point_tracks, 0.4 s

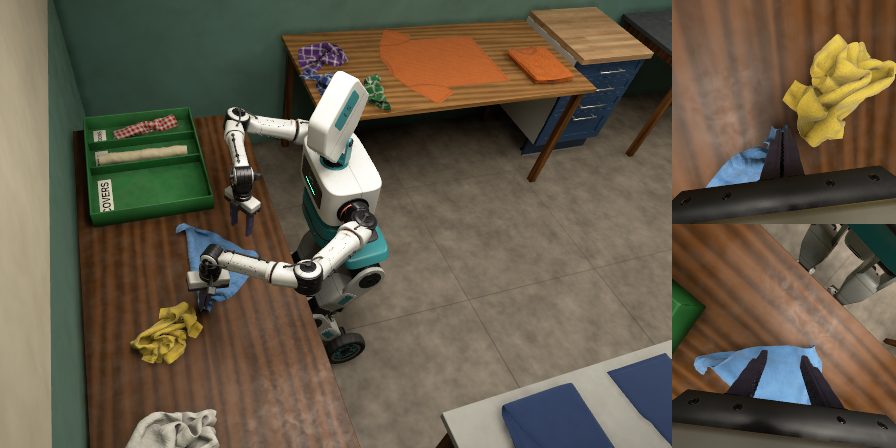R -344 12 1930, -15 66 74, 78 54 -32, 60. L -447 273 1786, -28 68 68, -90 6 -43, 2. Base. Camera 1606, 12 -66 -74
0: (241.3, 203.6, 1.841)
1: (232.6, 220.3, 1.943)
2: (248.5, 232.2, 1.917)
10: (206.5, 282.7, 1.705)
11: (199.0, 304.5, 1.782)
12: (205.5, 303.6, 1.791)
base: (0.000, 0.000, 0.000)

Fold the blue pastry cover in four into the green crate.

0: (252.7, 207.6, 1.827)
1: (244.2, 224.3, 1.930)
2: (260.7, 235.9, 1.904)
10: (206.5, 282.7, 1.705)
11: (199.3, 304.4, 1.782)
12: (205.3, 303.6, 1.791)
